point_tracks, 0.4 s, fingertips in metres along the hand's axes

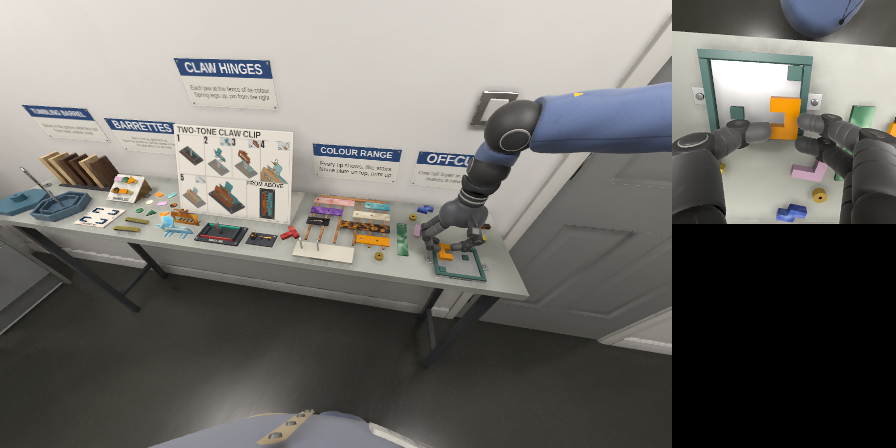R 321 71 665, -2 72 69, -98 -14 12, 28, tips 0 -26 159, 15 24 160, -15 24 160. Base. Camera 542, 0 -72 -69
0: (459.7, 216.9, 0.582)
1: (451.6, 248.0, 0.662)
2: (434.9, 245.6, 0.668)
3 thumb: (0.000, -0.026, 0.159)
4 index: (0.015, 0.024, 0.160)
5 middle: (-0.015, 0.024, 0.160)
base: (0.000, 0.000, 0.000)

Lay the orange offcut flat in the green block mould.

0: (458.5, 219.3, 0.587)
1: (448.1, 249.4, 0.669)
2: (436.6, 247.8, 0.673)
3 thumb: (0.000, -0.023, 0.157)
4 index: (0.015, 0.021, 0.159)
5 middle: (-0.015, 0.021, 0.159)
